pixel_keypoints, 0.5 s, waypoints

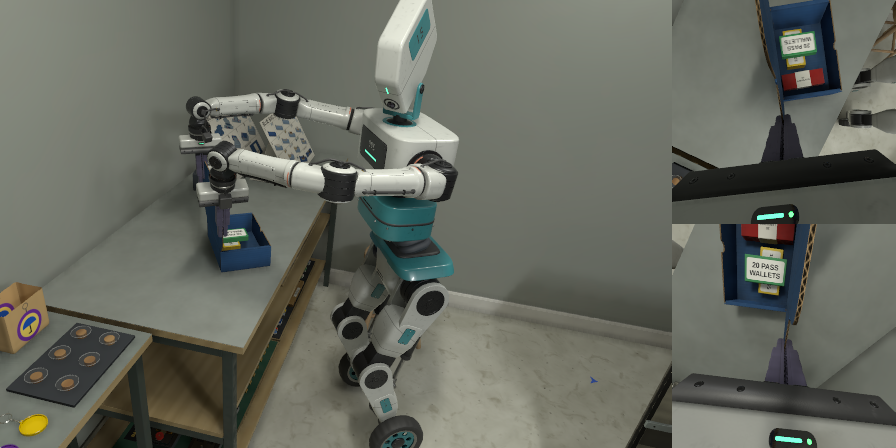R -447 -137 1663, -8 85 51, -93 12 -35, 2. L -321 20 1398, -16 73 67, 92 -13 36, 2. Base. Camera 1663, 9 -88 -46

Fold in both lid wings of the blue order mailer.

R370388502373437501370437504 L396459509394507505389509506 B500500500
